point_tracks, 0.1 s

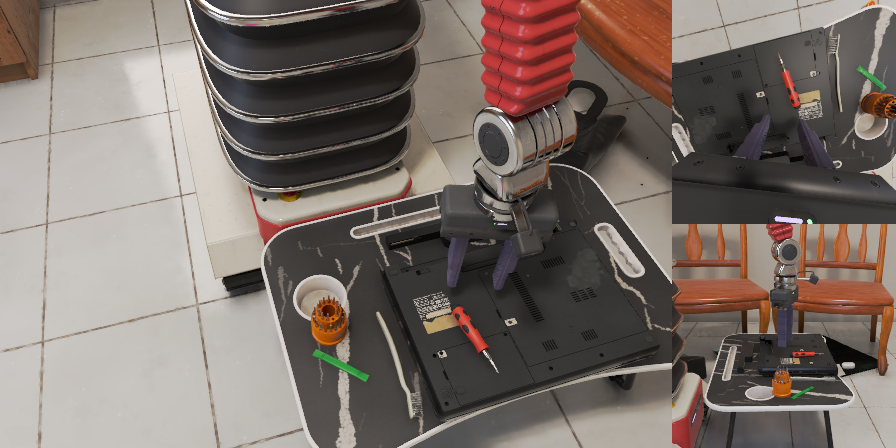R 194 73 801, 1 61 79, -100 -5 5, 52. Camera 1023, -1 -61 -79
0: (492.0, 223.0, 0.706)
1: (500.7, 277.2, 0.799)
2: (448.4, 274.5, 0.803)

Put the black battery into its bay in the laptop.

0: (493.3, 199.9, 0.730)
1: (500.8, 261.7, 0.816)
2: (451.8, 245.1, 0.835)
